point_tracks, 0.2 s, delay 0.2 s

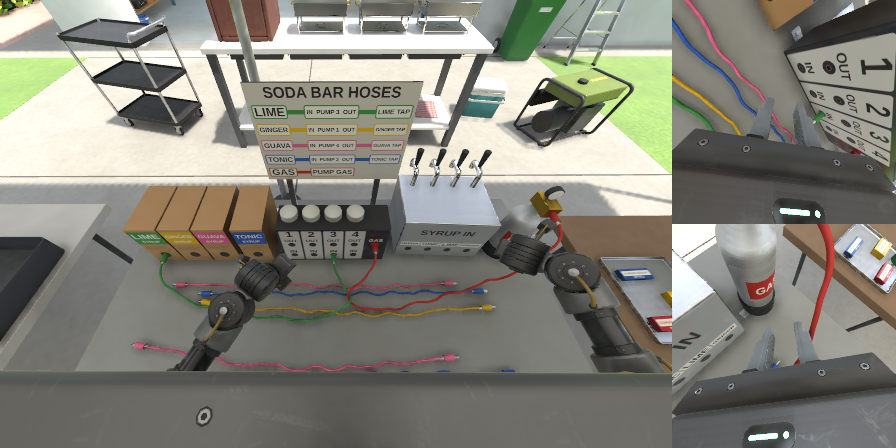R 530 90 700, 59 12 80, 74 32 -59, 28. L -154 145 757, 11 9 99, 67 -74 0, 28. Base. Head 0 54. Camera 823, 0 -58 -81
0: (521.8, 253.9, 0.604)
1: (511.1, 251.3, 0.715)
2: (531.2, 258.1, 0.686)
10: (270.6, 274.5, 0.638)
11: (290.3, 264.2, 0.757)
12: (279.7, 275.9, 0.757)
base: (0.000, 0.000, 0.000)
head: (0.003, 0.948)

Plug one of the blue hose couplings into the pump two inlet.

0: (510.2, 258.8, 0.631)
1: (501.2, 258.0, 0.741)
2: (517.4, 269.0, 0.713)
10: (243.5, 274.8, 0.646)
11: (257.9, 267.9, 0.768)
12: (248.9, 281.6, 0.757)
